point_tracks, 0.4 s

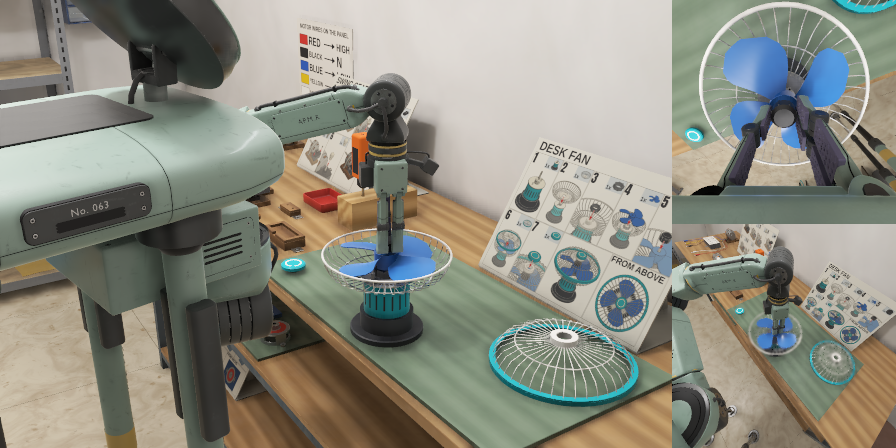R 89 24 1322, 2 93 37, 12 37 -92, 32. Base. Camera 704, -2 -93 -37
0: (386.6, 170.6, 1.278)
1: (383.9, 231.1, 1.346)
2: (389.2, 242.6, 1.299)
base: (0.000, 0.000, 0.000)

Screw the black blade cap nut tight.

0: (386.2, 170.7, 1.277)
1: (383.8, 230.0, 1.351)
2: (388.6, 244.1, 1.293)
